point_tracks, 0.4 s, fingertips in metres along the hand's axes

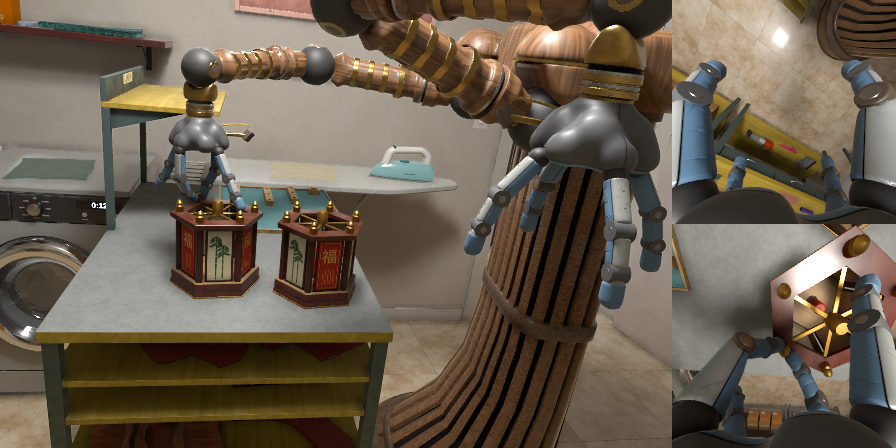R -320 -70 1178, -11 94 32, -48 23 -84, 9, tips 0 -13 177, 125 0 174, 0 15 176, -124 0 174. L 276 32 615, -11 94 33, -2 -33 94, 195, tips 0 110 179, 110 0 179, 0 -110 179, -110 0 179. Base. Camera 544, 10 -94 -33
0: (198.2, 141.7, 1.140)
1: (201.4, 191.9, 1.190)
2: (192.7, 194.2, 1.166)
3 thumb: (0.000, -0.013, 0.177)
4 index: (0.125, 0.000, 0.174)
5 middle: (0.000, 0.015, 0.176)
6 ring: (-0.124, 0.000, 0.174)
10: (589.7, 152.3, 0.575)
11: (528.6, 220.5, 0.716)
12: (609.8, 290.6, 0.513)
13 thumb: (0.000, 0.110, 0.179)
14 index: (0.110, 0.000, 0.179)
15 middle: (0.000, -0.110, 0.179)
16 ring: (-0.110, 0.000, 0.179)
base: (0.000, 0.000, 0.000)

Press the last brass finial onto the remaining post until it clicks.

0: (197.5, 147.3, 1.143)
1: (200.0, 197.3, 1.191)
2: (193.9, 199.1, 1.174)
3 thumb: (0.000, -0.002, 0.170)
4 index: (0.128, 0.000, 0.172)
5 middle: (0.000, -0.002, 0.167)
6 ring: (-0.127, 0.000, 0.173)
10: (588.1, 152.0, 0.575)
11: (527.4, 220.3, 0.716)
12: (608.2, 290.4, 0.513)
